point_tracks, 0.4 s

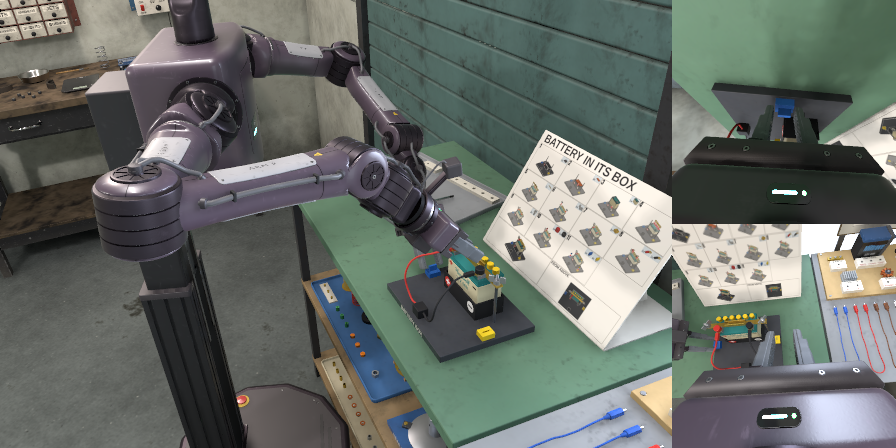R 220 41 942, 72 44 53, 32 48 -82, 26. L 213 85 1290, 25 97 0, 94 -24 25, 29. Base. Camera 814, -8 -85 -52
0: (421.8, 215.7, 0.878)
1: (461.6, 241.1, 0.961)
2: (475.7, 255.3, 0.924)
10: (416.3, 209.1, 1.291)
11: (439.3, 257.9, 1.296)
12: (419.8, 263.5, 1.284)
base: (0.000, 0.000, 0.000)

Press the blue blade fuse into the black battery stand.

0: (421.9, 215.9, 0.878)
1: (461.8, 241.3, 0.961)
2: (475.9, 255.5, 0.924)
10: (416.3, 209.0, 1.290)
11: (433.6, 259.5, 1.293)
12: (425.6, 261.7, 1.288)
